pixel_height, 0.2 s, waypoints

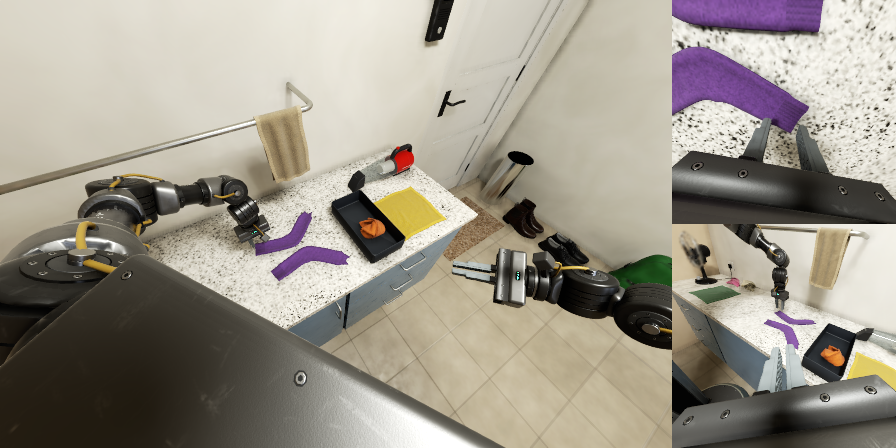R 286 478 241, -85 34 40, 31 -29 91, 7. L -304 736 487, -6 99 9, -83 0 -56, 36. Base. Head 25 52. Camera 1042, 0 79 62, 100 0 0

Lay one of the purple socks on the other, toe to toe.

R457267564500500500501 L259244281500500500500 B500500500 E499500
